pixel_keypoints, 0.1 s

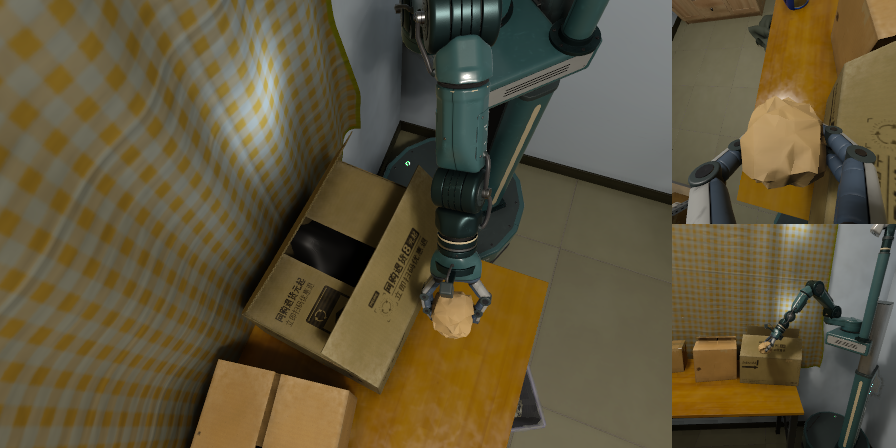R 195 147 781, 8 88 48, -94 -9 33, 51, tips 0 -35 122, 10 31 123, -10 31 123. Camera 1076, -11 -39 -91

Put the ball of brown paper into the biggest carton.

R600513459620615459578605462t500501500i500499500m500499500
